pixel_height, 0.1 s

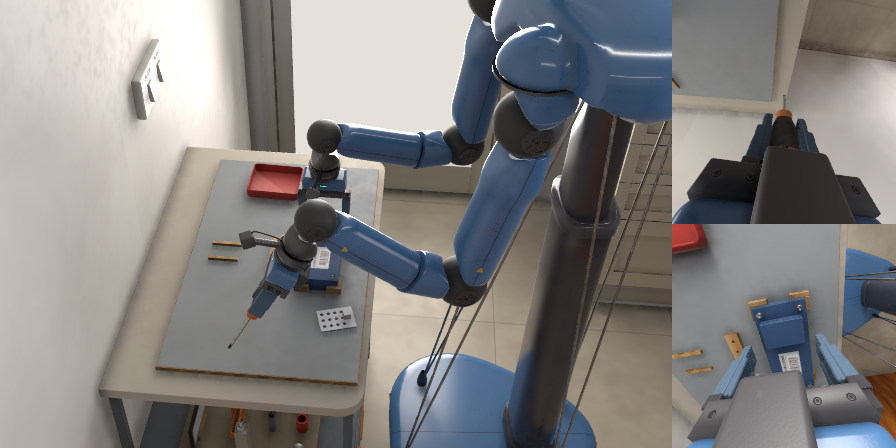R -22 1361 1536, 0 100 0, 99 0 -10, 86. L -138 1220 1133, -48 88 -4, -12 -11 -99, 33. Base. Camera 1468, 0 67 74, 100 0 0

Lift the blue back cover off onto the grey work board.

R324218096500500500500 L259301248500500500467 B500500500
